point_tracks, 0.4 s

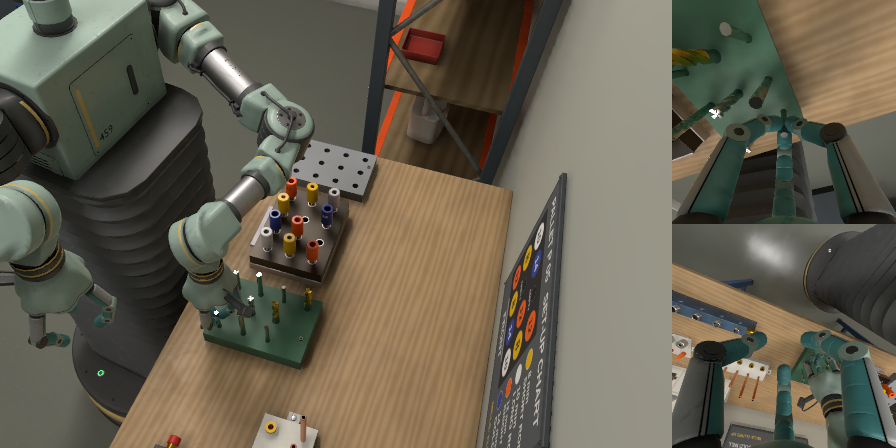R -378 142 836, -5 62 78, 41 -70 58, 45, tips 0 -31 146, 26 15 146, -26 15 146. L -225 171 1081, -5 62 78, -17 77 -62, 3, tips 0 10 146, 8 -5 146, -8 -4 146. Base. Camera 1041, 5 -62 -78
0: (48.4, 275.2, 0.742)
1: (61.2, 338.4, 0.817)
2: (91.0, 303.0, 0.855)
3: (0.000, -0.031, 0.146)
4: (0.026, 0.015, 0.146)
5: (-0.026, 0.015, 0.146)
10: (207.7, 279.2, 0.987)
11: (213.8, 319.1, 1.074)
12: (217.5, 308.4, 1.089)
13: (0.000, 0.010, 0.146)
14: (0.008, -0.005, 0.146)
15: (-0.008, -0.004, 0.146)
base: (0.000, 0.000, 0.000)

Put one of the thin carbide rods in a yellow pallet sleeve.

0: (48.5, 274.9, 0.742)
1: (61.2, 338.3, 0.817)
2: (91.1, 302.8, 0.855)
4: (0.026, 0.015, 0.147)
5: (-0.026, 0.015, 0.147)
10: (205.6, 263.8, 0.956)
11: (212.3, 305.4, 1.044)
12: (215.6, 296.1, 1.056)
13: (0.000, -0.001, 0.141)
14: (-0.005, 0.003, 0.138)
15: (0.005, 0.003, 0.138)
